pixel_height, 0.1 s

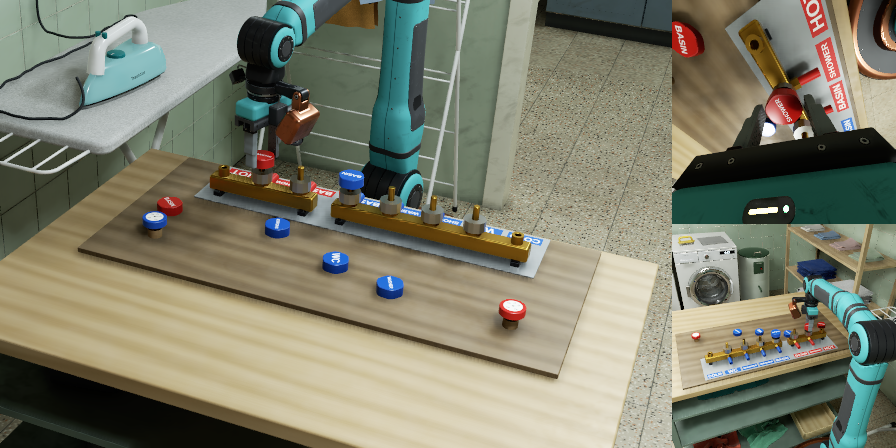R -88 889 1870, 0 100 0, 59 0 81, 54. Base. Camera 1004, 3 48 88, 100 -6 0

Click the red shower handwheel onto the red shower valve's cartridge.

R261154116500500500513 B500500500
